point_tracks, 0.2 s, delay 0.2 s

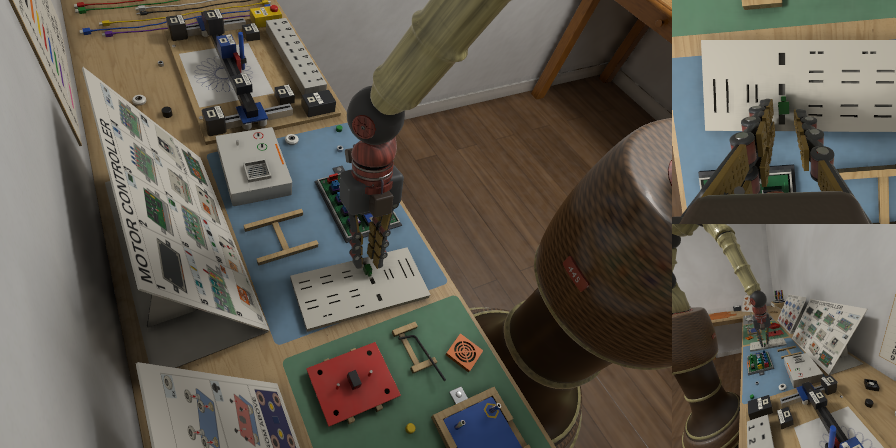R 55 56 841, 0 76 65, -93 24 -29, 22. Base. Camera 755, 10 -58 -81
0: (369.1, 201.7, 0.763)
1: (376.1, 251.1, 0.847)
2: (355.1, 257.1, 0.835)
base: (0.000, 0.000, 0.000)

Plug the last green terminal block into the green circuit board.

0: (368.2, 204.5, 0.770)
1: (371.9, 254.4, 0.852)
2: (358.0, 258.4, 0.844)
